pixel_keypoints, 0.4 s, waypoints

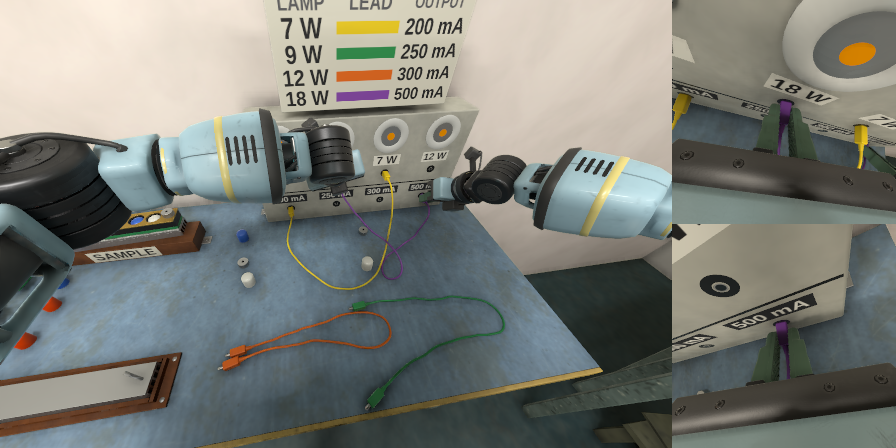R 252 -71 633, -28 6 96, 96 6 27, 12. L 2 -107 546, 6 -4 100, 96 -27 -7, 12. Base. Head 0 46. Camera 458, 0 -70 -72

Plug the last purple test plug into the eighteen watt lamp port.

R623447500582460497596461503 L497419497509428497491437498 B500500500
